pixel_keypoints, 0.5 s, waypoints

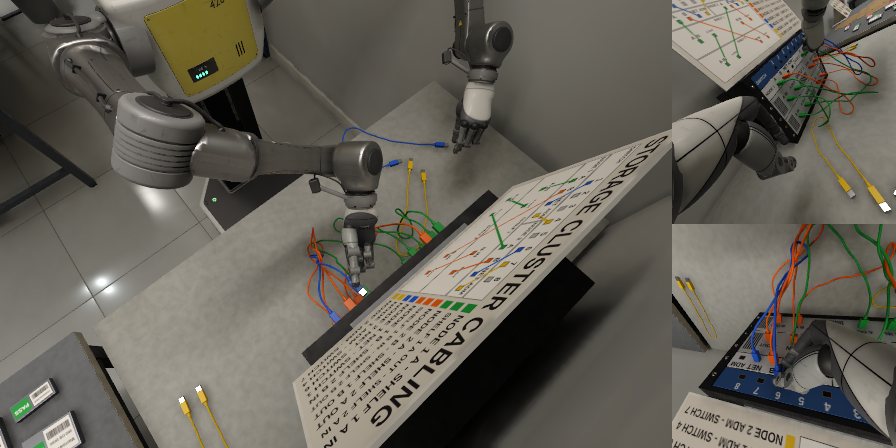R 39 112 691, 3 93 -37, 5 37 93, 0, tips 17 40 136, 17 62 137, 7 49 68, -11 47 60. L 305 -205 889, -7 59 81, 11 -80 59, 11, tips 15 -31 134, 16 -70 135, 7 -47 80, -11 -43 71. Base. Camera 941, -1 -38 -93

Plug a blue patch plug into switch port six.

R519504495522587495522589495t509522492i504476490m500500500r500500500 L636317500618370502619386497t500500500i500500501m500500499r500500499 B500500500
